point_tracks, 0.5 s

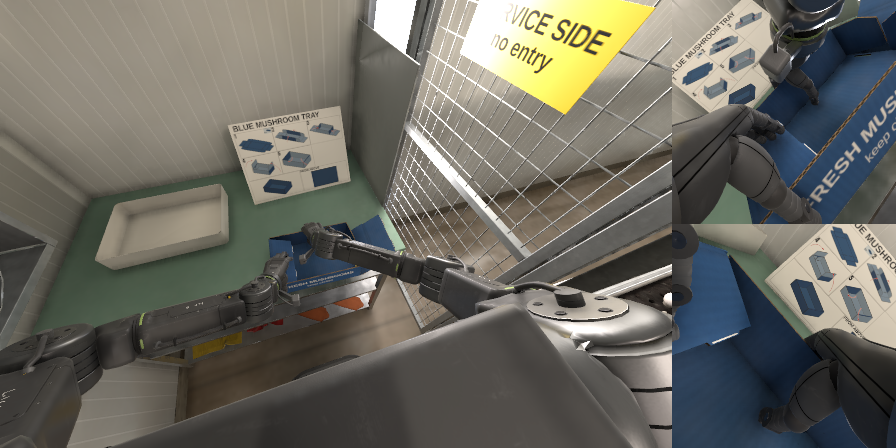R -93 58 797, -10 43 90, -48 -81 34, 45, tips 12 11 104, 18 68 105, 3 69 105, -11 68 102, -23 71 92. L -149 153 689, 5 41 91, -4 91 -41, 81, tips 12 11 103, 18 -87 105, 3 -89 105, -10 -92 101, -23 -87 86. Base. Camera 701, 0 -58 -81
0: (308.3, 225.1, 0.689)
1: (312.8, 247.0, 0.786)
2: (304.8, 231.8, 0.808)
3: (0.012, 0.011, 0.104)
4: (0.018, 0.068, 0.105)
5: (0.003, 0.069, 0.105)
6: (-0.011, 0.068, 0.102)
7: (-0.023, 0.071, 0.092)
10: (275.3, 262.9, 0.580)
11: (284.4, 289.5, 0.669)
12: (288.5, 256.7, 0.710)
13: (0.012, 0.011, 0.103)
14: (0.018, -0.087, 0.105)
15: (0.003, -0.089, 0.105)
16: (-0.010, -0.092, 0.101)
17: (-0.023, -0.087, 0.086)
base: (0.000, 0.000, 0.000)

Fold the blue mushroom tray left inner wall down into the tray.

0: (309.0, 227.0, 0.696)
1: (313.5, 248.9, 0.792)
2: (305.0, 232.4, 0.816)
3: (0.019, 0.005, 0.105)
4: (0.018, 0.067, 0.105)
10: (267.6, 266.6, 0.571)
11: (270.2, 293.0, 0.655)
12: (288.7, 269.7, 0.690)
13: (0.012, 0.011, 0.104)
14: (0.018, -0.065, 0.105)
15: (0.004, -0.067, 0.105)
16: (-0.010, -0.069, 0.102)
17: (-0.023, -0.071, 0.092)
